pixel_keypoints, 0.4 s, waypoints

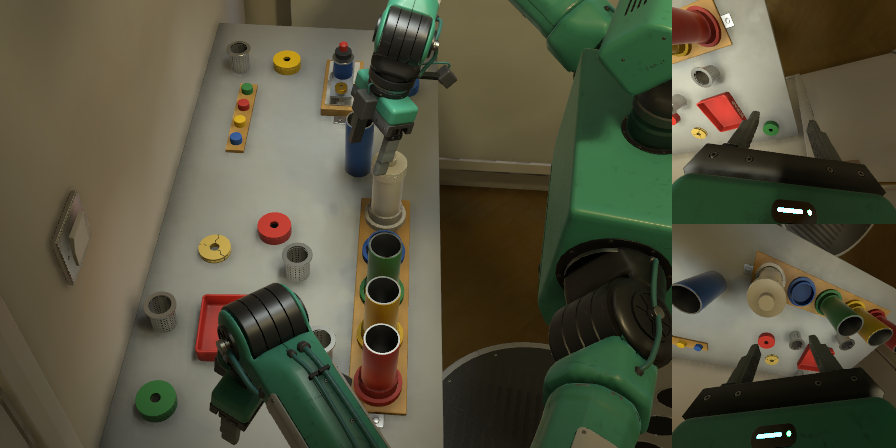R 51 -115 1252, -22 72 66, 45 67 -58, 72. L -105 222 959, -16 58 80, -48 67 -57, 71. Camera 1085, 1 -65 -76

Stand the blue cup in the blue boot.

R539232599516294596533344599 L421706501392816500433727500
